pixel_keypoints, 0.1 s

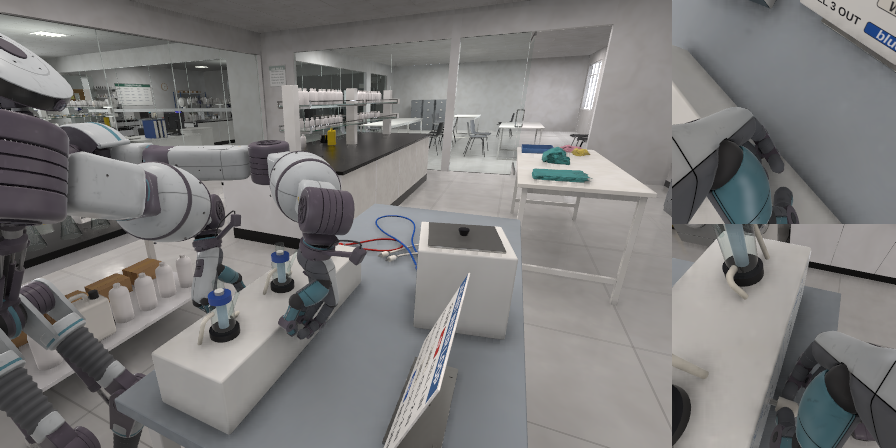R -230 212 833, 52 73 45, -43 68 -60, 3, tips 25 41 133, 27 72 135, 9 56 78. L -82 214 669, -55 82 -14, -36 -38 -85, 10, tips 24 -37 133, 26 -80 135, 8 -54 93. Base. Camera 1360, -2 -94 -33

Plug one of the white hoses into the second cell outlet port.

R371581496407627494403635499t503517492i503482488m500500501 L490586503452664499460666506t501500500i500500500m500500500 B500500500
